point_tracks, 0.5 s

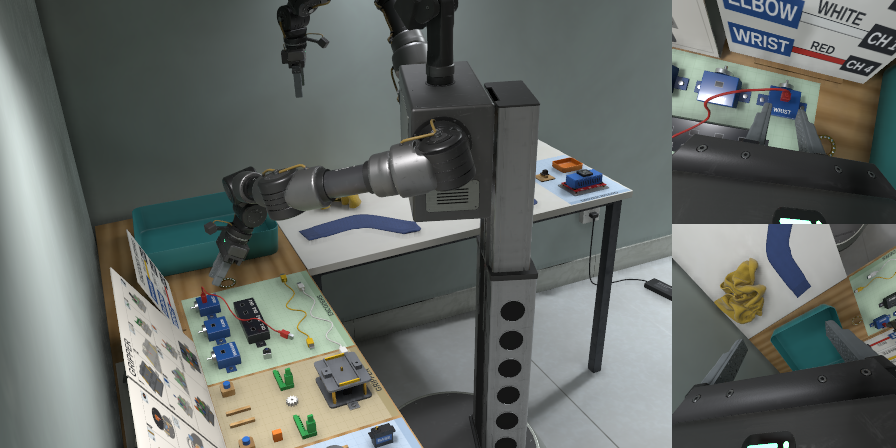R -108 -409 2161, 7 89 46, -1 46 -89, 110. L -320 141 1918, -47 85 23, -33 -41 85, 34. Base. Camera 1074, -7 -89 -46
0: (295.2, 46.3, 2.106)
1: (300.1, 80.2, 2.219)
2: (297.9, 92.8, 2.103)
10: (234.1, 237.9, 1.891)
11: (212.6, 271.5, 1.941)
12: (216.5, 281.1, 1.895)
base: (0.000, 0.000, 0.000)

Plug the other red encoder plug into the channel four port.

0: (295.2, 46.3, 2.106)
1: (300.0, 80.2, 2.219)
2: (297.9, 92.8, 2.103)
10: (235.3, 233.9, 1.833)
11: (229.8, 271.0, 1.903)
12: (229.8, 281.3, 1.848)
